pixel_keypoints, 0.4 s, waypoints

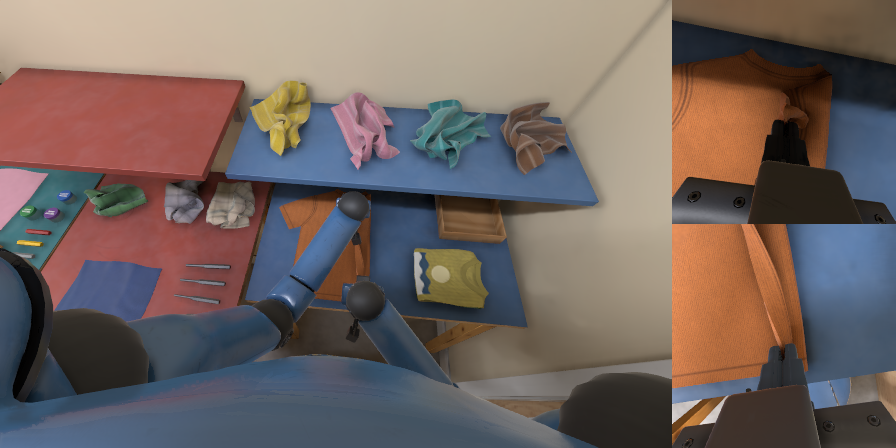R 65 186 778, 4 16 99, 100 8 -5, 5. L 54 -48 905, 5 -4 100, 99 9 -5, 3. Base. Camera 1601, 0 -52 -86

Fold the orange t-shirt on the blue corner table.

R523607508515600507527602507 L512479513514479512510478511 B500500500
